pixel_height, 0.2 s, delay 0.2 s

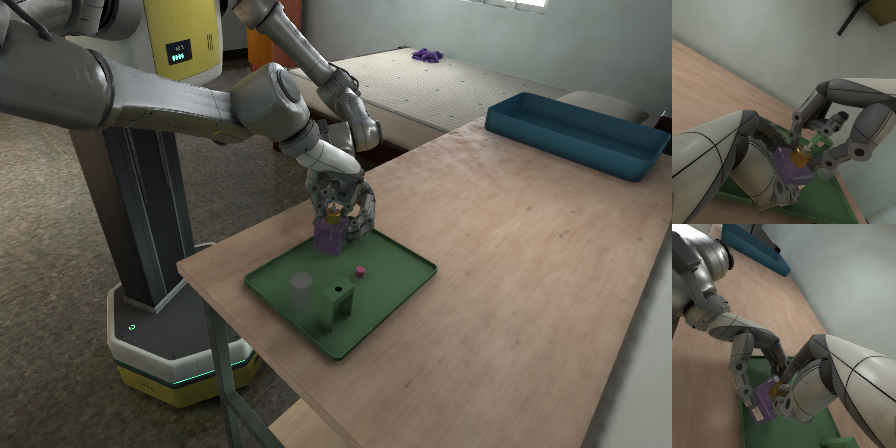R 27 391 567, 0 100 0, 99 0 14, 10, tips 16 32 134, 16 68 135, 7 49 67, -11 46 61. L 33 428 576, -43 38 -82, -89 0 46, 47, tips 13 -17 134, 25 -80 136, 7 -80 135, -11 -78 131. Camera 478, 5 59 80, 100 -8 0

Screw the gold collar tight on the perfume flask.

R333210086499570500490t501525491i504477491m500499501r500500500 L335224050500500500486t497465491i499520495m499510497r500506499
